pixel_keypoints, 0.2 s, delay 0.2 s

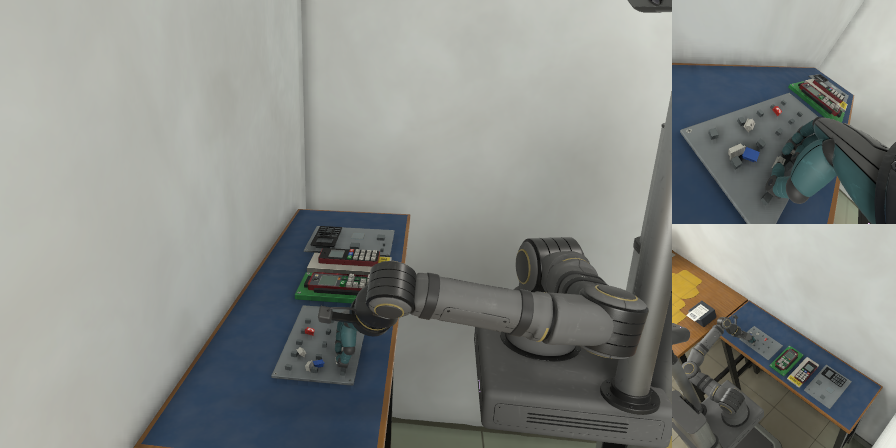R 4 220 935, -27 91 32, -7 -35 93, 8, tips 14 25 90, 15 54 92, 6 36 62. Base. Camera 538, 0 -94 -35

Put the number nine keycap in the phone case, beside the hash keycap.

R523604500502704503501694497t500503500i501493500m499500500
